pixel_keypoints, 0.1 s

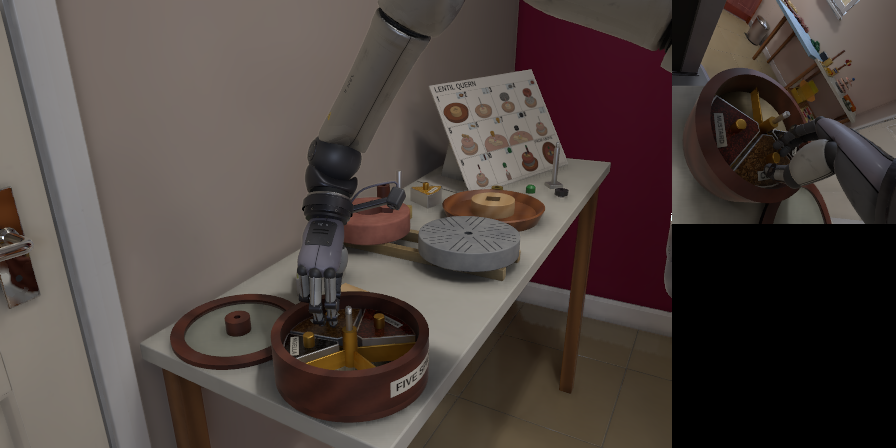R -7 110 706, 4 94 35, -25 35 -90, 20, tips 13 23 105, 20 56 106, 5 56 106, -8 34 55. Base. Camera 418, -5 -93 -36

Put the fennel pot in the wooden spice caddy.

R487474495498595498487620492t500500500i500500500m500500500r500500501
